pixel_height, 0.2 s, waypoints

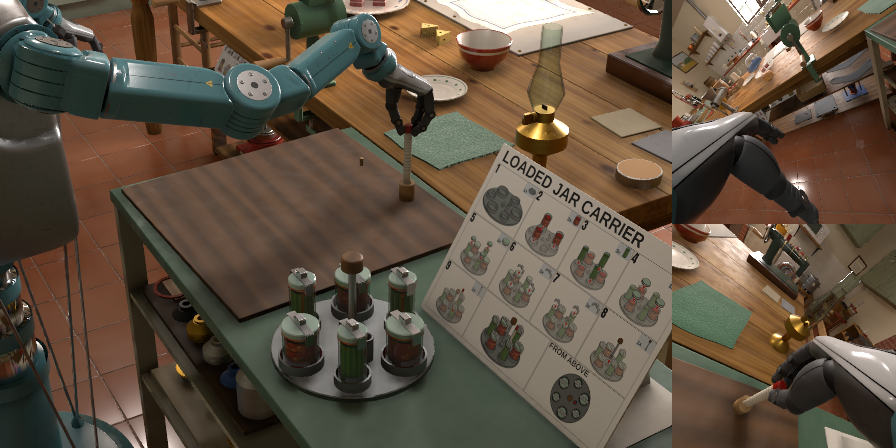R 124 875 1780, 0 100 0, 97 0 22, 7, tips 16 34 124, 24 56 126, 6 56 125. L -548 899 2104, 0 100 0, -55 0 -83, 96, tips 15 12 123, 21 -106 124, 4 -106 125. Base. Camera 1036, -1 52 85, 100 1 0

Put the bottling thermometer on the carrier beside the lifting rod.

R408111192500500500493t501513496i499494498m500493497 L082072137
